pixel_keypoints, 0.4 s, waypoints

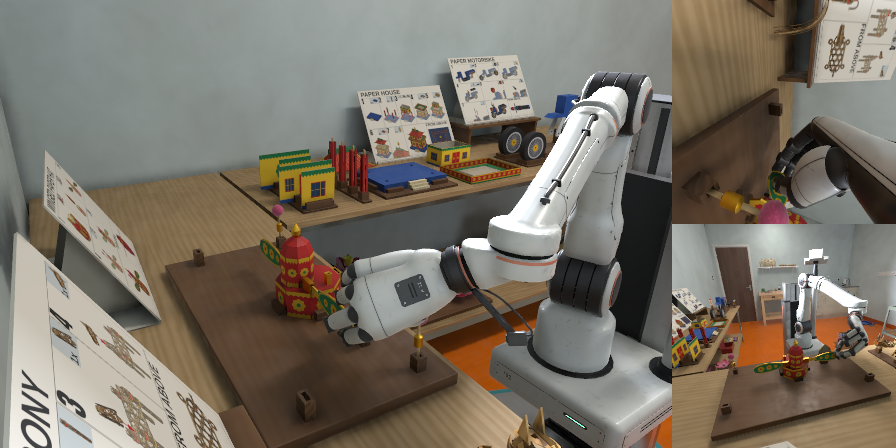R 23 154 814, -44 28 85, -83 24 -50, 0, tips 21 56 176, 33 76 177, 9 74 177, -14 61 79, -31 59 72. Base. Camera 542, 0 -93 -37

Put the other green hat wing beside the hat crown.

R551626508518637508504645505t500516495i498492497m499491495r500500500l501500501 B500500500
